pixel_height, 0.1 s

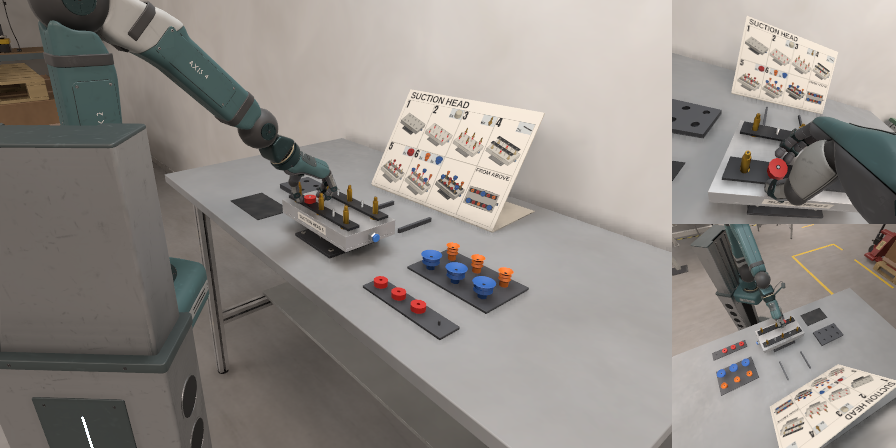R -62 409 1008, -9 93 35, 97 0 25, 33, tips 15 24 124, 24 70 125, 7 72 125. Base. Camera 511, 0 43 90, 100 1 0

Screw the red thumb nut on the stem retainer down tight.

R309196102491489497497t501503500i500498500m500498500 B500500500
